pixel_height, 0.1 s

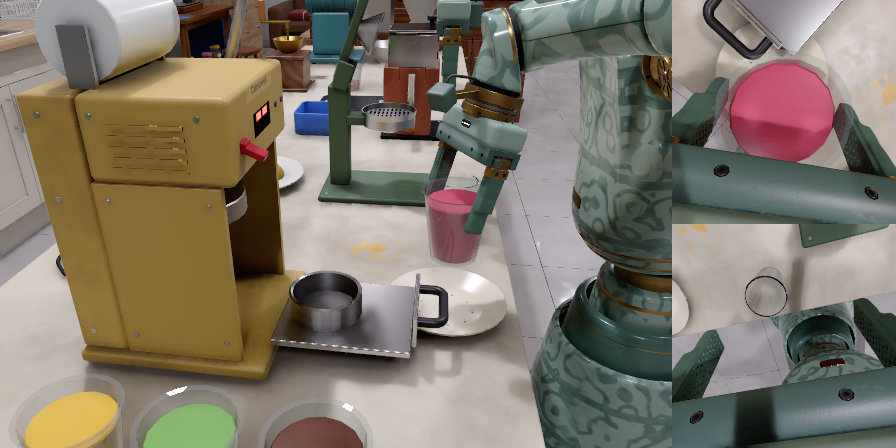R 178 199 918, 0 100 0, 16 0 99, 110. L 143 304 643, -27 96 -10, -35 0 94, 88. Camera 455, -1 45 89, 100 2 0

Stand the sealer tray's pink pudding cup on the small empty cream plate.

R447076255 L453208148500500500498
